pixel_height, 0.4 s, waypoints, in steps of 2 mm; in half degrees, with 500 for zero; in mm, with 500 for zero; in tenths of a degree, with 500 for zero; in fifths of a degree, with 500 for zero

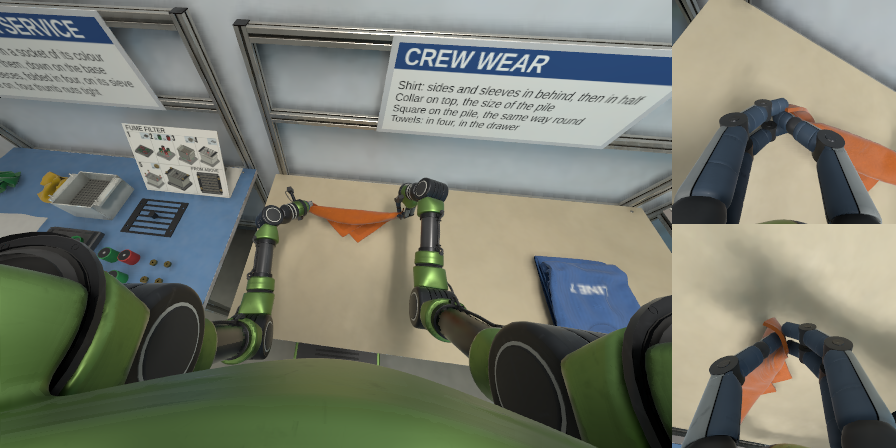R 267 778 496, 0 100 0, 40 0 -91, 0, tips 0 -10 145, 12 6 146, -12 6 147. L -133 778 537, 7 74 67, 96 -23 15, 0, tips 0 -4 142, 12 -4 147, -12 4 142. Base. Head 6 60. Camera 1698, 0 87 50, 100 0 0

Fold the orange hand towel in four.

R398210441501500500500t500533479i500475485m500472483 L306202441t500474480i500528483m500516490 B500500500 E499500
